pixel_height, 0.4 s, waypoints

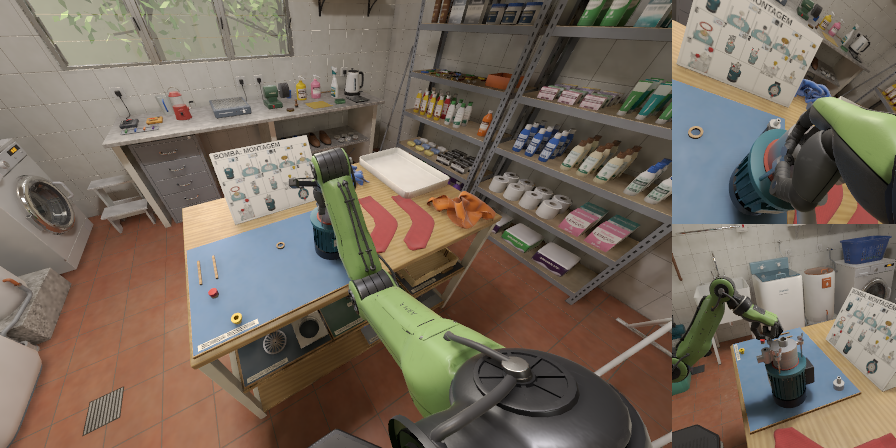R -45 428 543, -2 100 0, -15 0 99, 3, tips 18 33 107, 19 58 108, 7 45 63, -10 44 56. Base. Head -27 42. Camera 667, 0 67 74, 100 0 0

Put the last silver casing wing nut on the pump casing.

R320209240500500500509t500494500i499509500m500499505r500498504 B500500500 E499500
